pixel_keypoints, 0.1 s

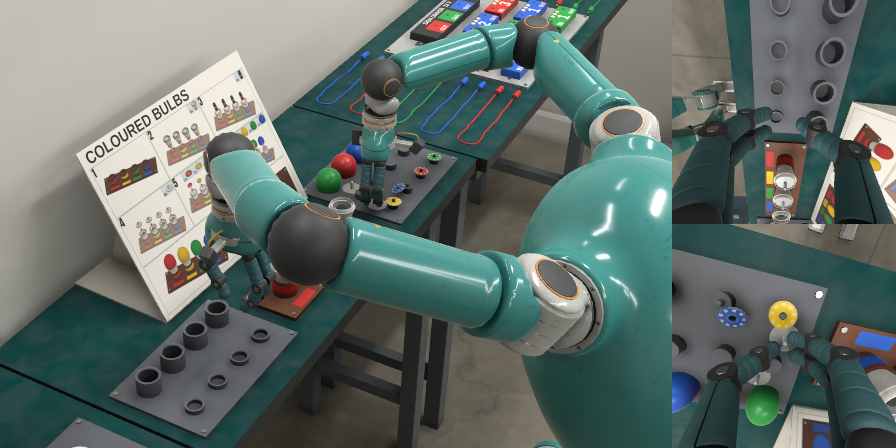R 70 -54 2043, -3 82 57, -22 55 -81, 7, tips 0 -13 145, 12 12 147, -12 12 147. L -147 104 1659, -1 82 57, -88 -28 38, 26, tips 0 22 146, 12 -21 147, -12 -21 146. Base. Camera 1143, 2 -82 -57

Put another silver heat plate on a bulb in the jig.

R541370500539450499536458501t500505500i500494500m500495500 L398503500387595501415610499t500500500i500499500m500500500
